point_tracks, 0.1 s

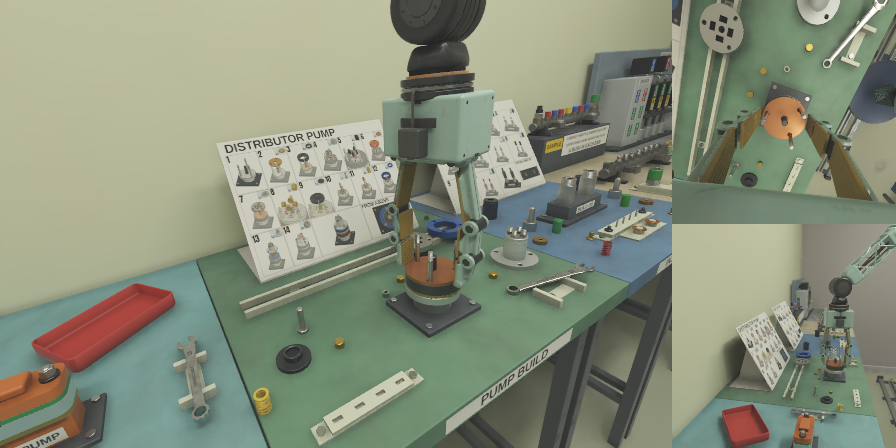R 151 55 507, 9 92 38, 66 22 -71, 90. Base. Camera 344, -9 -92 -37
0: (433.0, 183.9, 0.462)
1: (402.8, 248.2, 0.547)
2: (464.6, 269.6, 0.468)
base: (0.000, 0.000, 0.000)

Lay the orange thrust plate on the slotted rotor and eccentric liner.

0: (433.5, 183.4, 0.462)
1: (401.2, 247.2, 0.549)
2: (467.7, 270.1, 0.465)
